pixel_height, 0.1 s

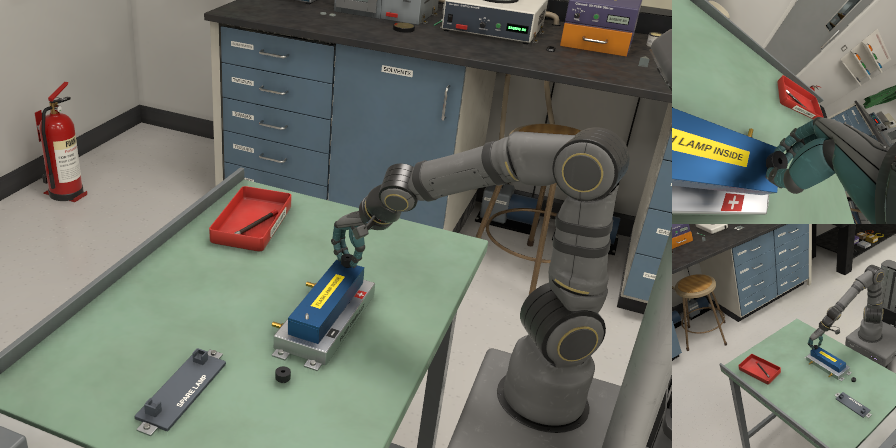R 61 757 1181, 1 100 -1, -63 1 77, 17, tips 13 25 104, 18 55 105, 3 53 105. Base. Camera 842, 3 50 86, 100 -5 0

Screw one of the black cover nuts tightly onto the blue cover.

R348257084501569501486t501513496i499490497m500495498 B500500500
